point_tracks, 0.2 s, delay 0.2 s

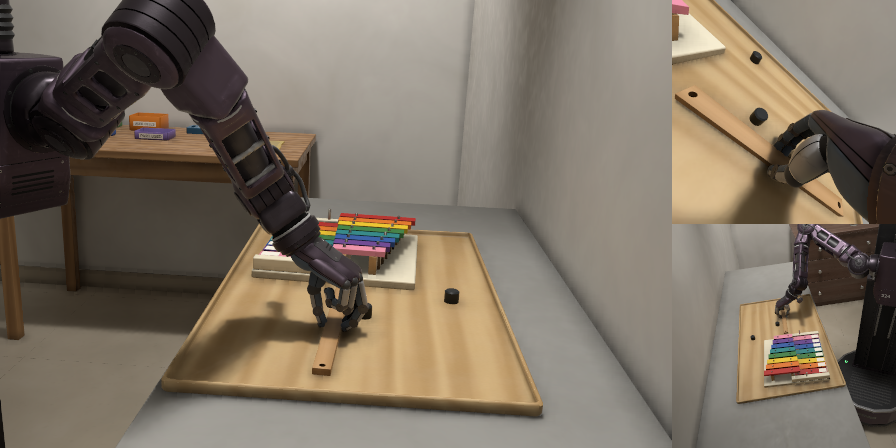R 0 128 948, -4 96 27, 99 8 -14, 18, tips 12 22 105, 20 52 105, 6 53 105, -8 34 53, -18 33 48. Base. Camera 401, 4 -96 -27
0: (338.3, 232.8, 0.915)
1: (321.1, 317.5, 0.950)
2: (348.9, 320.1, 0.945)
3: (0.012, 0.022, 0.105)
4: (0.020, 0.052, 0.105)
5: (0.006, 0.053, 0.105)
6: (-0.008, 0.034, 0.053)
7: (-0.018, 0.033, 0.048)
base: (0.000, 0.000, 0.000)

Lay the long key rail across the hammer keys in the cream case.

0: (338.8, 178.9, 0.911)
1: (327.3, 266.5, 0.945)
2: (344.2, 267.9, 0.942)
3: (0.014, 0.036, 0.101)
4: (0.019, 0.045, 0.103)
5: (0.006, 0.048, 0.104)
6: (-0.008, 0.034, 0.051)
7: (-0.018, 0.033, 0.046)
